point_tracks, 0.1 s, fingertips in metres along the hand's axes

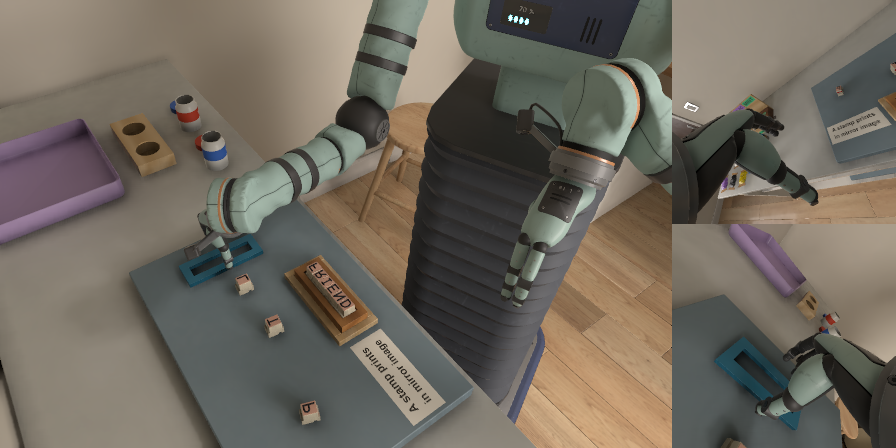R -203 43 906, 0 70 72, -55 -60 58, 44, tips 13 1 105, 13 78 105, 6 36 62. L 222 50 614, 1 70 72, 53 -61 59, 81, tips 13 10 103, 18 -89 104, 3 -90 105. Base. Camera 735, 0 -70 -71
0: (205.6, 197.4, 0.820)
1: (225.7, 259.9, 0.887)
2: (210.2, 236.8, 0.925)
3 thumb: (0.013, 0.001, 0.105)
4 index: (0.013, 0.078, 0.105)
5 middle: (0.006, 0.036, 0.062)
10: (554.2, 189.3, 0.528)
11: (537.0, 238.5, 0.644)
12: (509.8, 294.9, 0.584)
13 thumb: (0.013, 0.010, 0.103)
14 index: (0.018, -0.089, 0.104)
15 middle: (0.003, -0.090, 0.105)
base: (0.000, 0.000, 0.000)

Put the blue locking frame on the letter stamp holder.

0: (205.4, 198.0, 0.821)
1: (225.4, 260.2, 0.889)
2: (210.1, 237.4, 0.925)
4 index: (0.013, 0.076, 0.105)
10: (553.7, 189.3, 0.528)
11: (536.8, 238.5, 0.644)
12: (509.6, 294.9, 0.584)
